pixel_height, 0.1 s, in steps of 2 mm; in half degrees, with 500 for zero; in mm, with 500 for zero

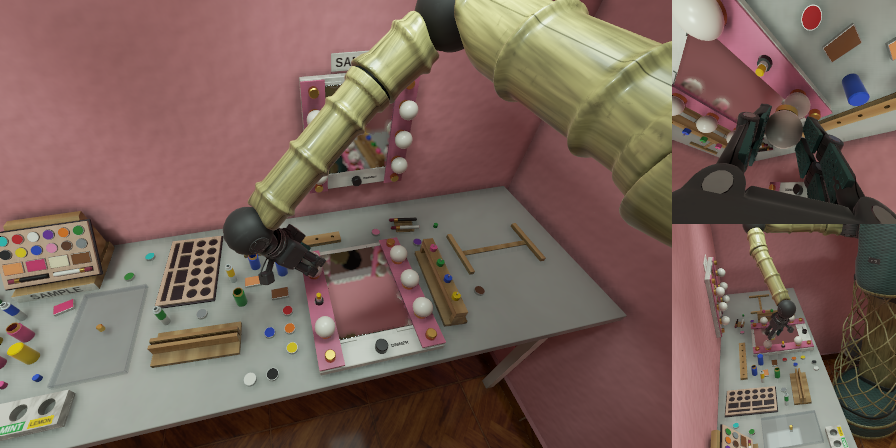R -70 598 463, 38 85 37, -70 0 72, 44. Camera 1541, 0 72 70, 100 0 0

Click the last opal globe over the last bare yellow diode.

R306275468500518499490
